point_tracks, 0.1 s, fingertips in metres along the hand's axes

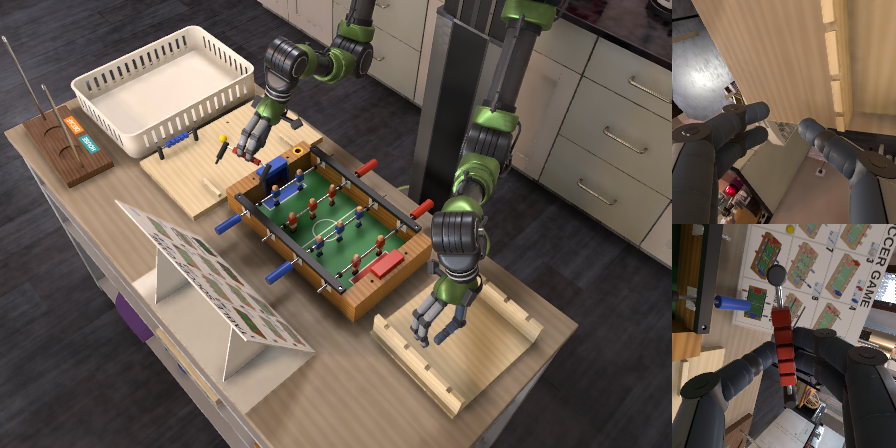R -205 -163 1344, -47 88 1, -11 -5 -99, 9, tips 0 -12 144, 12 14 146, -12 14 146. L 184 218 1115, -37 87 34, 83 14 53, 25, tips 0 21 145, 12 -21 147, -12 -21 146. Base. Camera 2056, 1 -62 -78
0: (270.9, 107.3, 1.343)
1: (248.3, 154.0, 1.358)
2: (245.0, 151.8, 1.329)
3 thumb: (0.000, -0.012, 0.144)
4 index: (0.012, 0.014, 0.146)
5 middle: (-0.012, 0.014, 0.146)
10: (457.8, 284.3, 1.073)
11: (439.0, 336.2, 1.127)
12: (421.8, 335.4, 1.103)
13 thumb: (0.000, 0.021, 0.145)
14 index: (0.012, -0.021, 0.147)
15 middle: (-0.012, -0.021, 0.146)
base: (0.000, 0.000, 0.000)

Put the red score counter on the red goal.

0: (287.9, 122.4, 1.312)
1: (271.2, 172.8, 1.323)
2: (266.9, 170.8, 1.305)
3 thumb: (0.000, 0.001, 0.138)
4 index: (0.012, 0.002, 0.141)
5 middle: (-0.012, 0.002, 0.141)
10: (457.8, 284.3, 1.073)
11: (439.0, 336.2, 1.127)
12: (421.7, 335.4, 1.103)
15 middle: (-0.012, -0.021, 0.147)
